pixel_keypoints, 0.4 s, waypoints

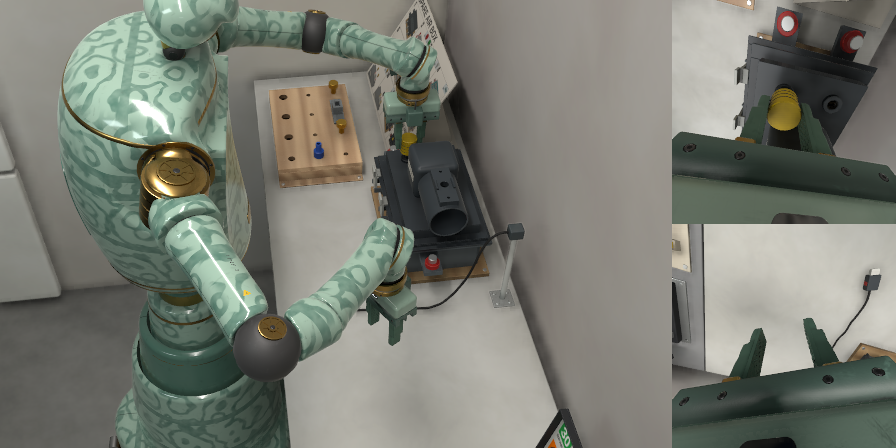R 84 182 1518, 2 70 71, -61 -56 57, 46. L 156 -176 1852, 0 70 72, 99 -9 8, 34. Base. Camera 1397, -1 -70 -72

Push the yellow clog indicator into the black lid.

R548586500 L575313503581379503561382503 B500500500
